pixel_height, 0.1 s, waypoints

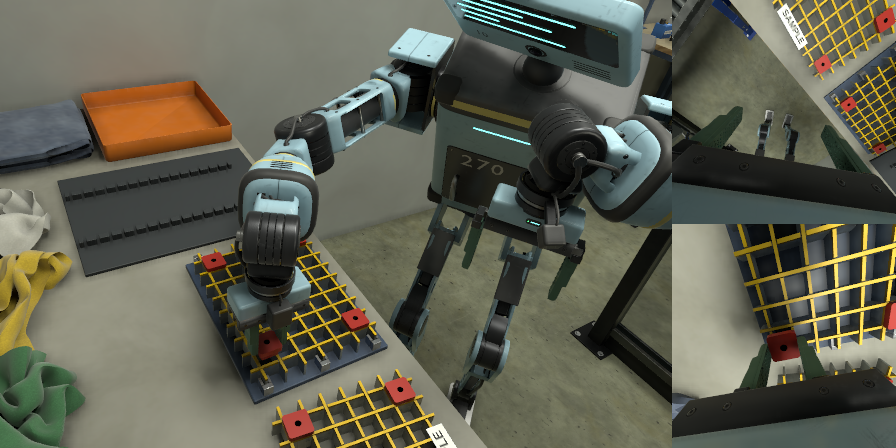R -42 650 532, -1 100 0, 86 1 51, 37. L 293 473 533, 0 100 0, -91 0 42, 110. Base. Camera 730, 6 61 79, 99 -10 0

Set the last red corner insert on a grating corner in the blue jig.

R265349058500500500463 L509273257 B500500500
